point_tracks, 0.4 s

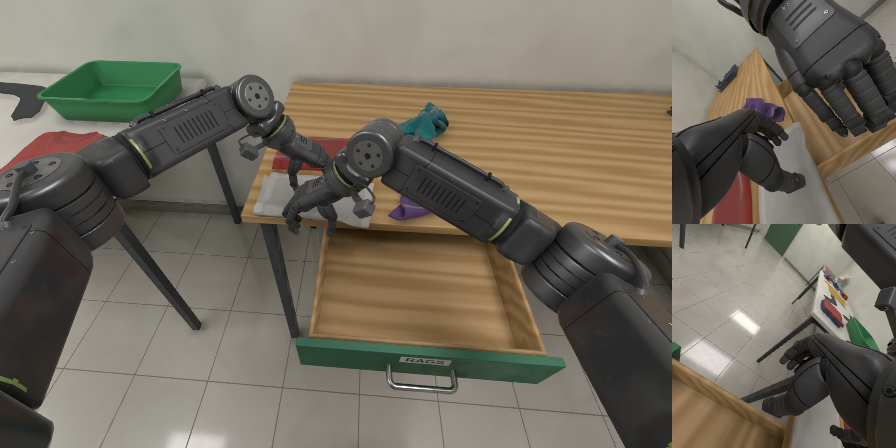R -42 10 563, 0 67 75, -99 -11 9, 50, tips 13 8 105, 18 70 105, 3 71 105, -10 71 102, -23 73 92. L -49 -75 631, 0 67 74, -100 0 0, 49, tips 12 -9 105, 18 -70 106, 4 -71 105, -10 -71 102, -23 -72 92. Base. Head 4 48. Camera 1329, 0 -67 -75
0: (307.6, 177.1, 0.473)
1: (330.8, 230.4, 0.559)
2: (293.0, 226.3, 0.566)
3: (0.013, 0.008, 0.105)
4: (0.018, 0.070, 0.105)
5: (0.003, 0.071, 0.105)
6: (-0.010, 0.071, 0.102)
7: (-0.023, 0.073, 0.092)
10: (307.0, 134.2, 0.542)
11: (294.0, 186.2, 0.631)
12: (327.9, 186.2, 0.631)
13: (0.012, -0.009, 0.105)
14: (0.018, -0.070, 0.106)
15: (0.004, -0.071, 0.105)
16: (-0.010, -0.071, 0.102)
17: (-0.023, -0.072, 0.092)
base: (0.000, 0.000, 0.000)
head: (0.071, 0.839)

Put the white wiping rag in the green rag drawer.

0: (307.9, 176.6, 0.476)
1: (331.0, 229.8, 0.562)
2: (293.3, 225.7, 0.569)
7: (-0.023, 0.072, 0.092)
10: (307.5, 134.1, 0.546)
11: (294.5, 185.9, 0.634)
12: (328.2, 185.9, 0.634)
13: (0.013, -0.008, 0.105)
16: (-0.010, -0.070, 0.102)
base: (0.059, 0.011, 0.002)
head: (0.071, 0.841)
